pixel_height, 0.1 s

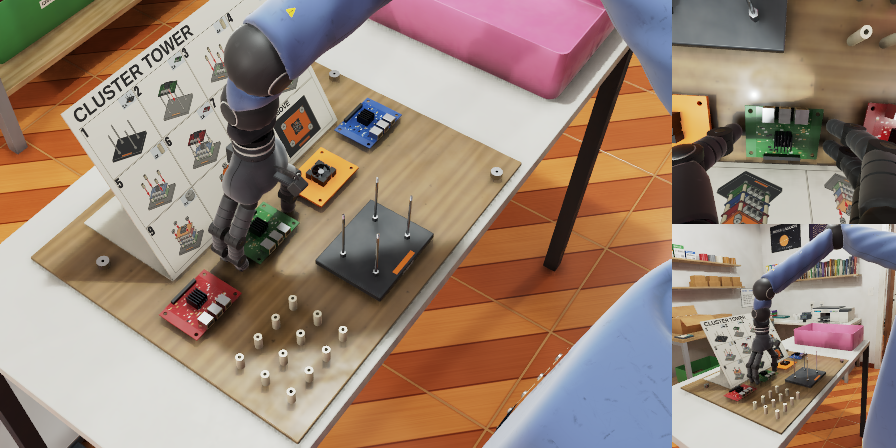R -116 1059 832, -1 100 -1, -59 -2 -81, 110, tips 0 -67 177, 15 65 178, -15 65 178. Camera 1088, 0 78 62, 100 0 0

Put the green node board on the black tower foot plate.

R260228029500500500498t500503500i500499500m500499500
